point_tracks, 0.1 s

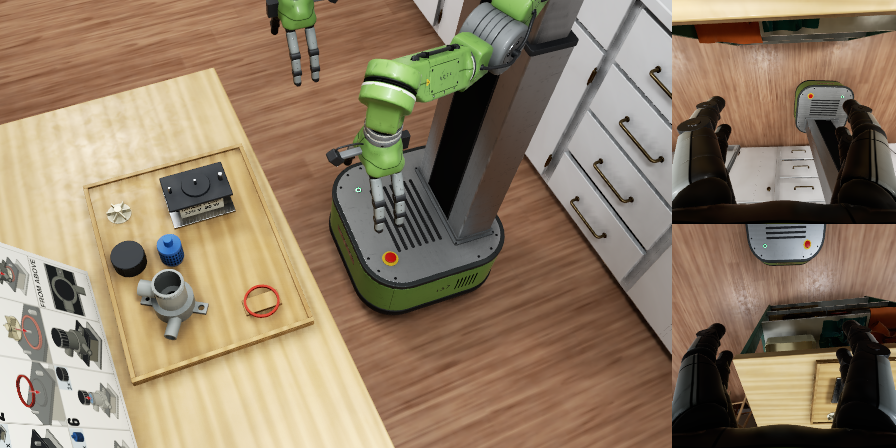R -83 -344 1357, -5 53 84, 35 80 -48, 126, tips 18 -74 147, 18 74 147, -18 74 147, -18 -74 147. L 64 -61 1188, -5 53 84, -35 -80 49, 126, tips 18 74 147, 18 -74 147, -18 -74 147, -18 74 147. Base. Camera 1114, 5 -53 -84
0: (293.5, 2.0, 1.256)
1: (282.2, 26.3, 1.392)
2: (305.4, 76.1, 1.322)
3: (0.018, -0.074, 0.147)
4: (0.018, 0.074, 0.147)
5: (-0.018, 0.074, 0.147)
6: (-0.018, -0.074, 0.147)
10: (379.1, 144.6, 1.087)
11: (356.6, 156.4, 1.223)
12: (387.8, 221.5, 1.152)
13: (0.018, 0.074, 0.147)
14: (0.018, -0.074, 0.147)
15: (-0.018, -0.074, 0.147)
16: (-0.018, 0.074, 0.147)
base: (0.000, 0.000, 0.000)

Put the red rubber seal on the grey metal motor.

0: (294.4, 1.0, 1.257)
1: (282.9, 25.4, 1.393)
2: (306.2, 75.1, 1.323)
10: (380.0, 143.0, 1.087)
11: (357.3, 155.1, 1.223)
12: (388.6, 220.0, 1.152)
base: (0.011, 0.007, 0.033)
